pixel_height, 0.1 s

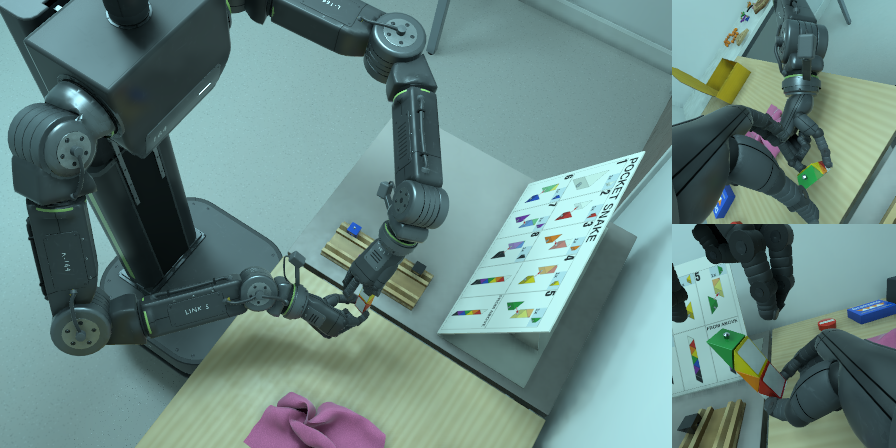R 108 1201 459, 74 53 42, 53 -8 -84, 10, tips 12 24 104, 13 54 105, 5 38 53, -9 36 47, -18 35 43. L 117 1107 475, 12 99 0, 79 -9 61, 72, tips 13 5 104, 20 -79 106, 5 -79 105, -8 -34 55, -18 -33 50. Base. Camera 1292, 5 88 47, 100 -5 0

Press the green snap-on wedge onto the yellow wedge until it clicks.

R359307091500500500490t501514496i502486495r500499500l500500500 L369280178500500501482t500492501i500511500m500512500l500500499 B500500500
